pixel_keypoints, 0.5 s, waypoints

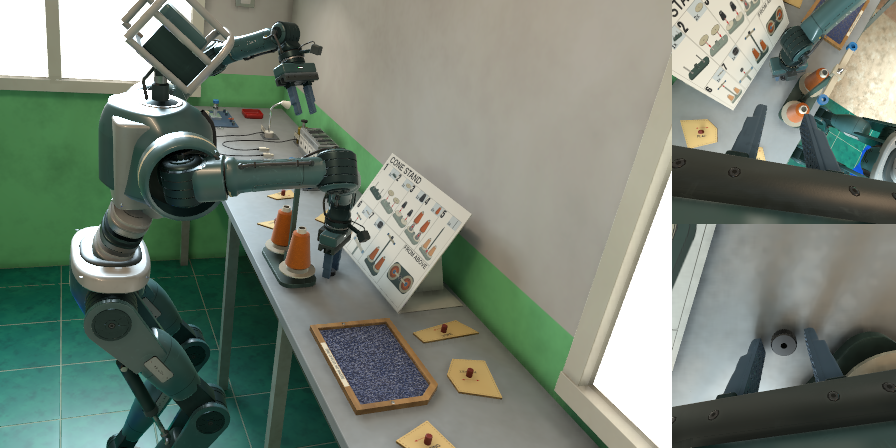R -14 121 1764, -13 90 42, -40 34 -85, 44. L -81 -302 1748, 25 97 -3, -74 17 -64, 38. Base. Camera 861, 13 -90 -42

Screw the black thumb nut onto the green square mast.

R500506500496564489492568511 L457264500 B500500500
